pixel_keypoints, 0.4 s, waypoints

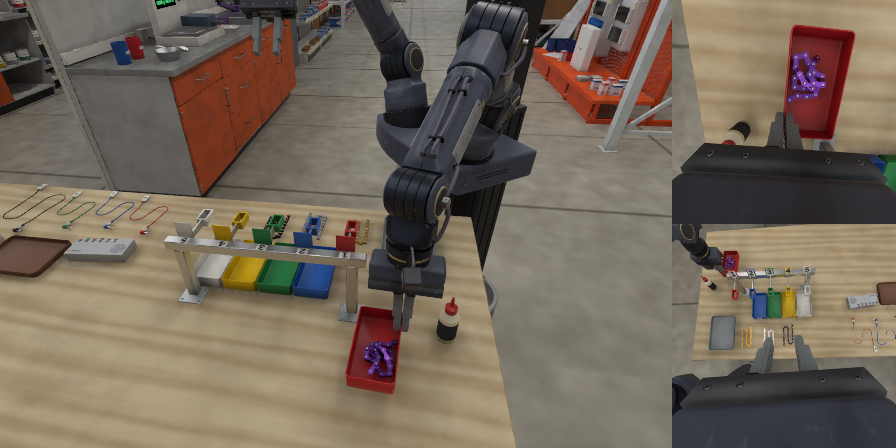R -147 -373 816, -5 100 2, -99 -5 11, 30. L 107 160 628, -1 89 45, -98 -11 20, 2. Camera 580, -2 -81 -59

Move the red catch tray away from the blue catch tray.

R433154501442238501419238501 L553569498542660497552663497
